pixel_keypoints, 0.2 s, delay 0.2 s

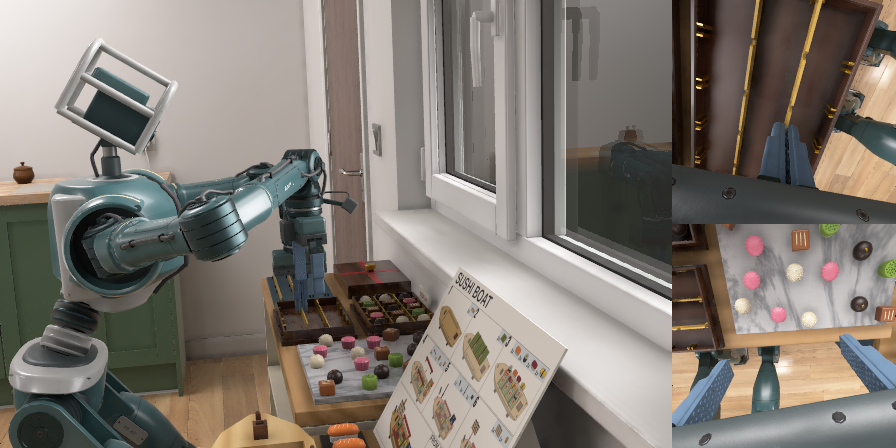R -49 102 1598, 6 98 17, 30 14 -94, 110. L -74 173 1863, 4 98 20, -99 7 -13, 1. Base. Camera 544, -5 -98 -18

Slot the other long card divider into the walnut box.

R468485500 L462544503462626501469625501
